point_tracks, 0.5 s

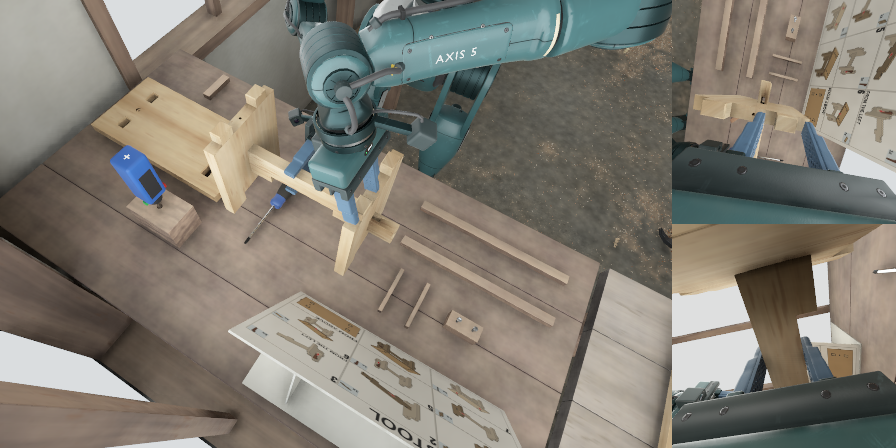R -75 -79 687, -51 76 -41, -7 44 90, 44. L 35 -34 543, 17 56 81, -50 76 -41, 50. Base. Camera 750, 6 -45 -89
0: (327.7, 132.4, 0.737)
1: (291.8, 167.5, 0.659)
2: (292.7, 187.3, 0.716)
10: (347.6, 133.9, 0.446)
11: (347.8, 217.1, 0.529)
12: (371.9, 180.0, 0.558)
base: (0.000, 0.000, 0.000)

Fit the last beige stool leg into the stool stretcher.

0: (326.5, 130.7, 0.736)
1: (290.5, 166.9, 0.662)
2: (291.4, 184.0, 0.710)
10: (364.0, 76.6, 0.397)
11: (354.9, 178.1, 0.478)
12: (384.5, 150.2, 0.502)
